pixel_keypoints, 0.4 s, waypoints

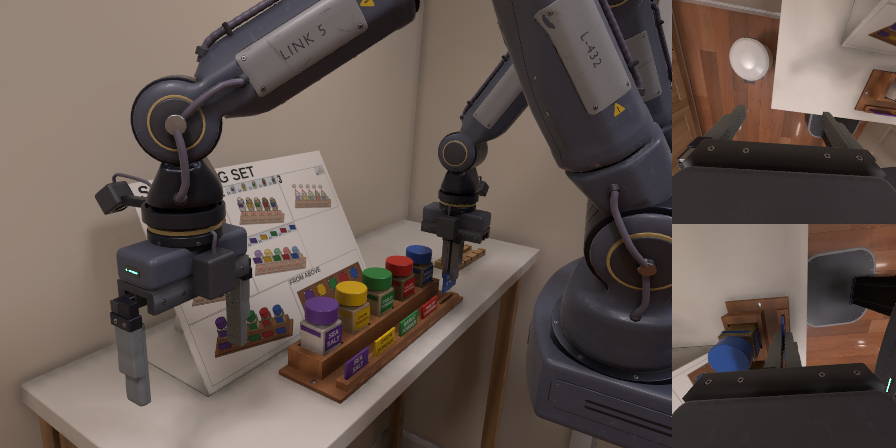R 210 88 943, -3 95 30, 82 19 -54, 3. L -136 127 488, -3 96 29, 54 -23 81, 110. Base. Camera 427, 3 -96 -29

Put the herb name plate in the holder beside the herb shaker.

R618485500607578498615582501 L350519501 B500500500
